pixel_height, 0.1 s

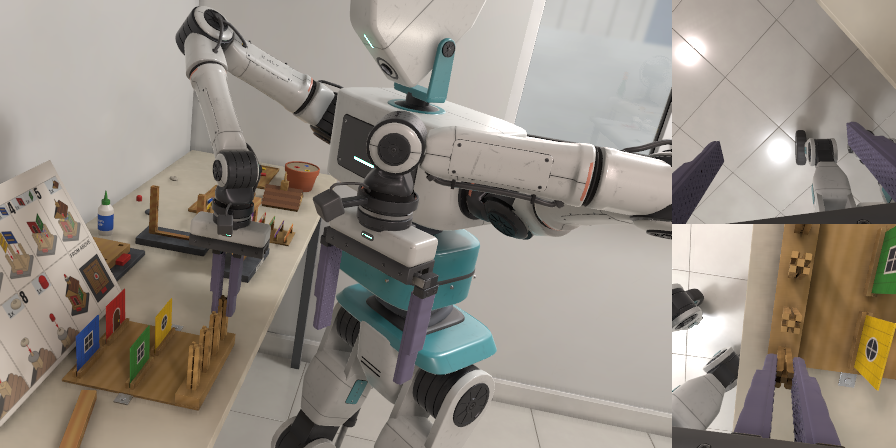R -118 583 992, 0 100 0, -99 0 14, 15. L 93 421 671, 1 100 0, -70 1 71, 128. Base. Camera 675, 5 37 93, 99 -15 0

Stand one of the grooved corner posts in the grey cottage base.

R222293116500500500485 L360342254
